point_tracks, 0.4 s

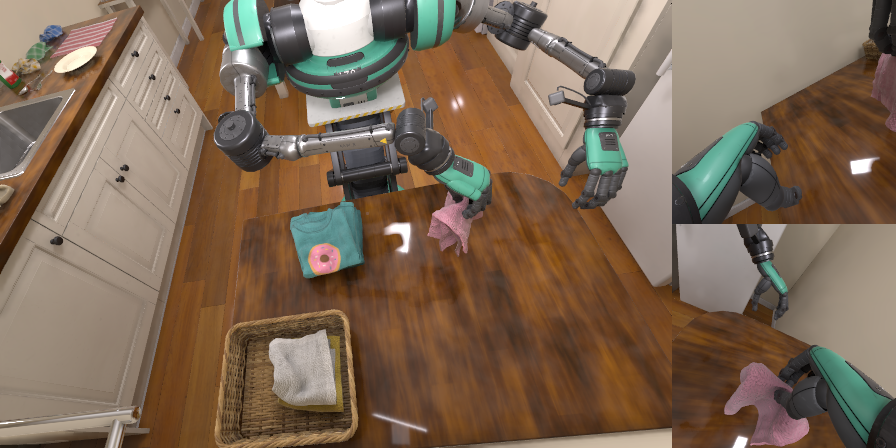R 264 -47 678, 20 55 81, 94 12 -31, 5, tips 15 39 123, 22 59 126, 4 59 126, -13 52 122, -27 53 109. L 516 -70 718, -4 68 73, 0 -73 68, 57, tips 15 -11 124, 21 -82 125, 4 -83 126, -13 -83 121, -28 -85 109. Base. Camera 1556, -20 -54 -82
0: (471.1, 159.4, 0.580)
1: (456.5, 199.6, 0.682)
2: (469.3, 200.8, 0.674)
3: (0.015, 0.039, 0.123)
4: (0.022, 0.059, 0.126)
5: (0.004, 0.059, 0.126)
6: (-0.013, 0.052, 0.122)
7: (-0.027, 0.053, 0.109)
10: (606.0, 143.9, 0.630)
11: (562.6, 179.7, 0.744)
12: (579.9, 203.1, 0.691)
13: (0.015, -0.011, 0.124)
14: (0.021, -0.082, 0.125)
15: (0.004, -0.083, 0.126)
16: (-0.013, -0.083, 0.121)
17: (-0.028, -0.085, 0.109)
base: (0.000, 0.000, 0.000)

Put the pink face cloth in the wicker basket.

0: (460.7, 164.1, 0.557)
1: (448.5, 204.5, 0.659)
2: (458.8, 206.8, 0.652)
3: (0.020, 0.073, 0.105)
4: (0.020, 0.037, 0.117)
5: (0.004, 0.046, 0.120)
6: (-0.013, 0.051, 0.122)
10: (606.0, 143.9, 0.630)
11: (562.5, 179.6, 0.744)
12: (579.9, 203.1, 0.691)
16: (-0.013, -0.083, 0.122)
17: (-0.027, -0.085, 0.109)
